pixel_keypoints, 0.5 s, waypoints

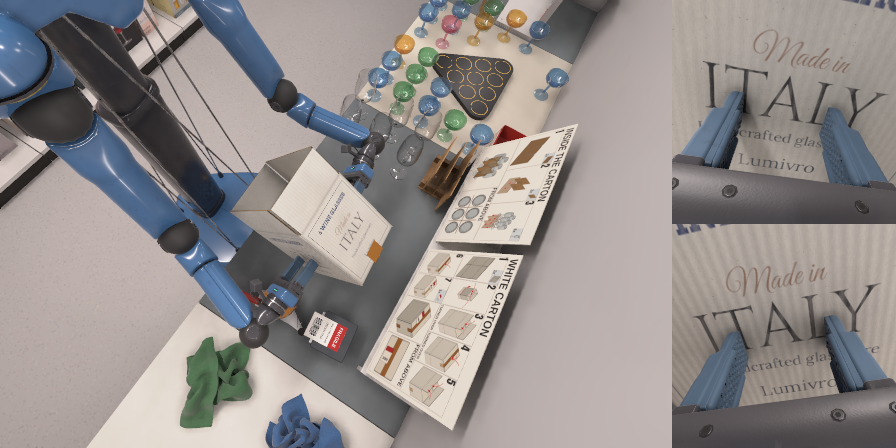R -86 111 894, 55 -75 36, 57 3 -82, 66. L 24 -67 961, -43 86 -27, -57 -3 82, 66. Base. Camera 1105, 7 -32 -94

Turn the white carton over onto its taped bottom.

R436612517453555510473568538 L516427512490471508508480534 B500500500
